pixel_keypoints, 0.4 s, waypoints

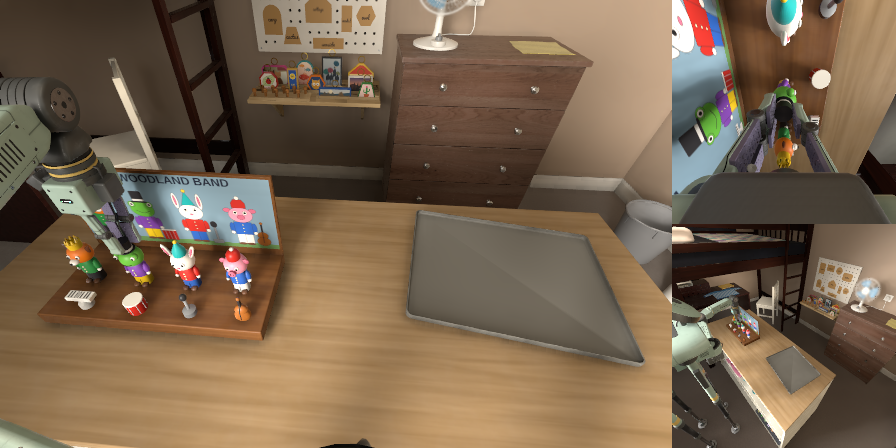R -391 28 584, 0 74 67, -9 67 -74, 20. Base. Head 5 42. Camera 1351, 0 -74 -67

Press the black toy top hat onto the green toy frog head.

R254446512292517504282536517 B500500500 E500500
